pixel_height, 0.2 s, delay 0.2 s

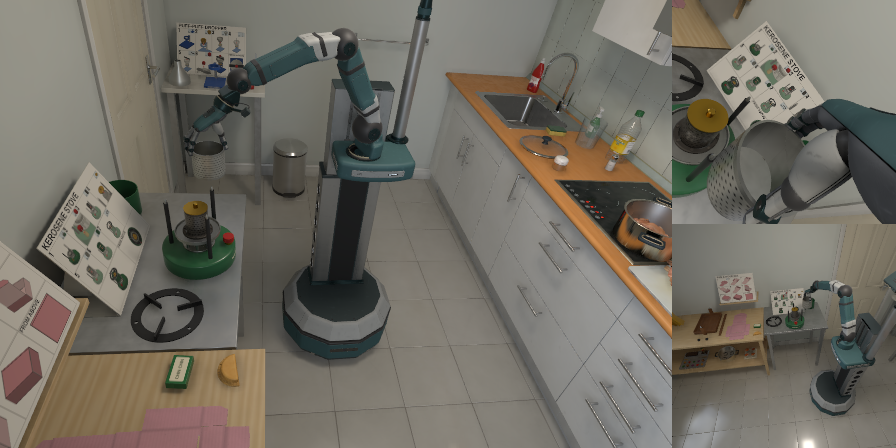R -335 727 1278, 0 100 1, -89 1 -45, 96, tips 15 -8 124, 24 104 124, 6 103 126. Base. Camera 1070, 6 61 79, 99 -10 0

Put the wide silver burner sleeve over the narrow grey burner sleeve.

R193167337500484500486t501529503i499482503m500490501 B500500500
